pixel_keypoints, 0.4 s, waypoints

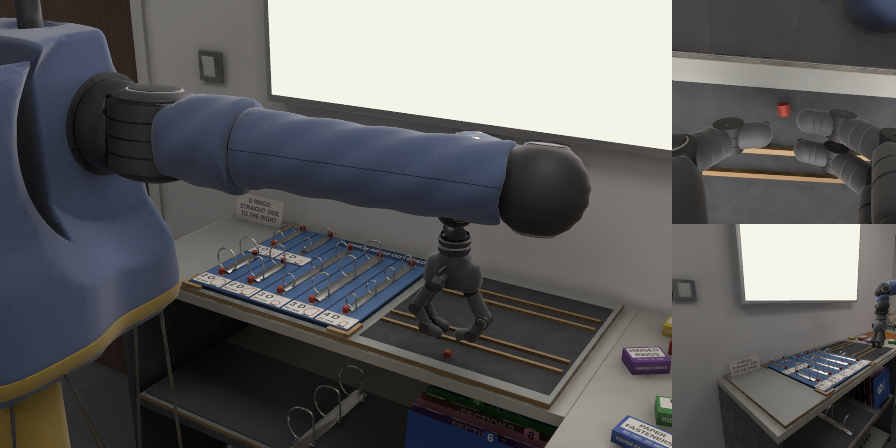R 219 214 1543, 1 93 36, -84 -19 51, 19, tips 0 -22 159, 15 20 160, -15 20 160. Base. Camera 1599, -1 -93 -36

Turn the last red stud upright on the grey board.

R614604508623692508601683509t500500500i500500500m500500500 B500500500
